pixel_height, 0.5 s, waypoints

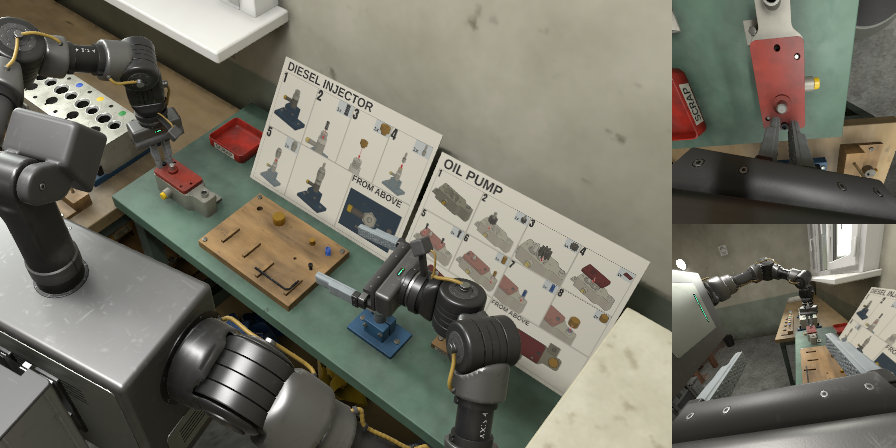R 6 896 747, -82 7 57, 57 -3 82, 110. L -406 1116 1217, 0 100 0, -86 0 -51, 14. Camera 1191, -1 74 67, 100 1 0

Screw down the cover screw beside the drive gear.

R344254295 L162158081500454500500
